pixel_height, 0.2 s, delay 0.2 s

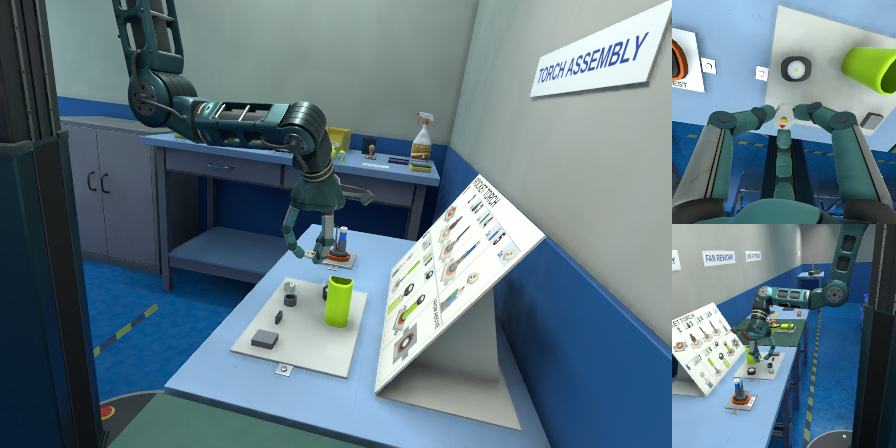R -17 275 649, -1 100 -1, -50 -2 -87, 25, tips 0 -21 152, 19 11 152, -18 10 152. Base. Camera 361, 3 31 95, 99 -11 0

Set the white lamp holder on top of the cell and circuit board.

R329228104500501500485t500508496i487492494m510495495 B500500500
